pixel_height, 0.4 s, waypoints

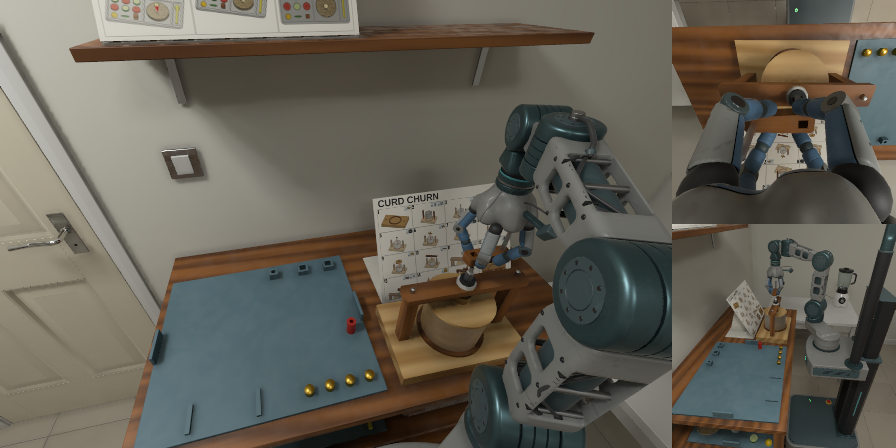R 307 427 447, 0 100 0, -83 0 55, 36, tips 0 -26 157, 28 0 157, 0 30 157, -29 0 156. Base. Head -13 38. Camera 708, 0 62 79, 100 0 0

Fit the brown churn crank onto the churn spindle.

R485258274500500500485t500513494i481499492m497479490r520499490 B500500500 E501500
